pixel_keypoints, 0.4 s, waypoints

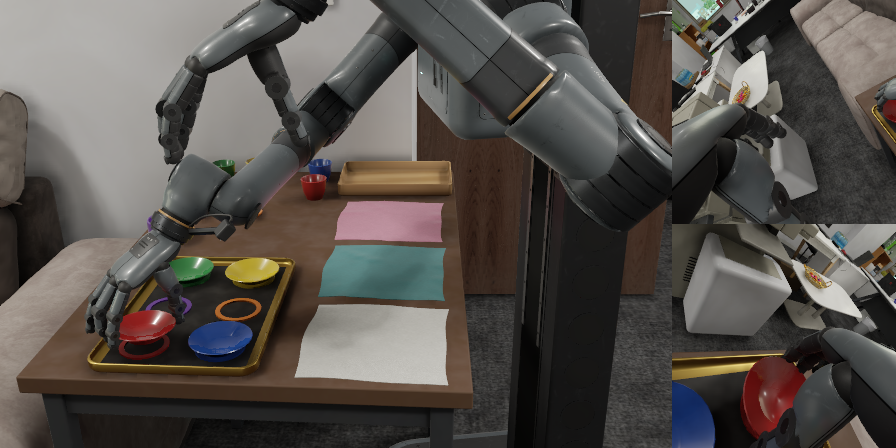R -280 148 1093, -2 92 39, -80 22 -56, 87, tips 19 -4 124, 29 101 124, 6 99 125, -19 115 118. L -95 -83 724, 4 92 38, 100 -7 7, 96, tips 17 13 122, 29 -106 123, 6 -107 125, -18 -107 121. Base. Camera 584, -4 -92 -38

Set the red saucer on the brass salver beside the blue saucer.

R303547504339642500281671508t500506501i500497500m500498500r500499500 L390182500 B500500500
